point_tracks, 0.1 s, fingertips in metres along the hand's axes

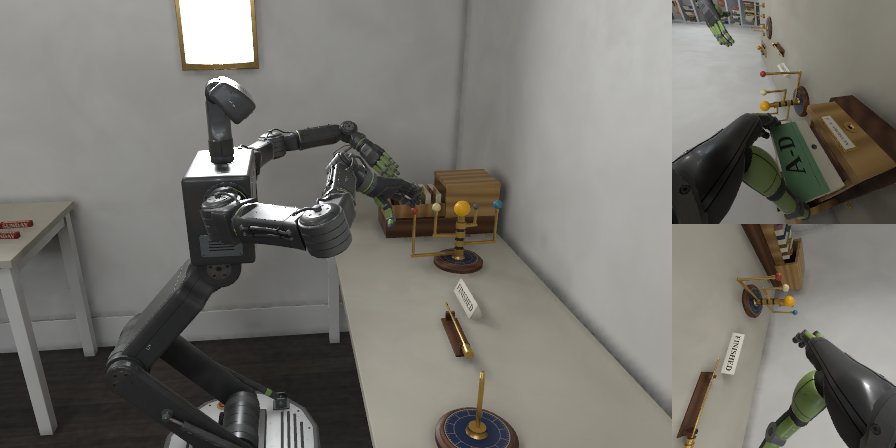R 182 -15 1415, 65 76 -5, 46 -35 82, 96, tips 15 -36 106, 21 129 107, 4 131 108, -12 131 105, -31 124 85. L 196 -187 2030, 76 56 33, -12 -37 92, 96, tips 15 21 119, 21 -114 119, 5 -114 123, -12 -108 121, -28 -105 102. Base. Camera 803, -1 -93 -37
0: (375.2, 182.3, 1.420)
1: (397.4, 225.3, 1.367)
2: (413.5, 209.9, 1.462)
3 thumb: (0.015, -0.036, 0.106)
4 index: (0.021, 0.129, 0.107)
5 middle: (0.004, 0.131, 0.108)
6 ring: (-0.012, 0.131, 0.105)
7 little: (-0.031, 0.124, 0.085)
10: (364.0, 152.9, 1.991)
11: (384.9, 168.1, 2.084)
12: (391.4, 177.1, 1.977)
13 thumb: (0.015, 0.021, 0.119)
14 index: (0.021, -0.114, 0.119)
15 middle: (0.005, -0.114, 0.123)
16 ring: (-0.012, -0.108, 0.121)
17 little: (-0.028, -0.105, 0.102)
base: (0.000, 0.000, 0.000)

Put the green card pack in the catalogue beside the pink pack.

0: (375.1, 182.3, 1.420)
1: (397.4, 225.3, 1.367)
2: (413.4, 209.9, 1.462)
4 index: (0.021, 0.130, 0.107)
7 little: (-0.031, 0.125, 0.083)
10: (365.3, 154.9, 1.992)
11: (386.4, 170.1, 2.083)
12: (392.8, 179.0, 1.976)
13 thumb: (0.013, 0.010, 0.122)
14 index: (0.020, -0.102, 0.123)
15 middle: (0.006, -0.101, 0.125)
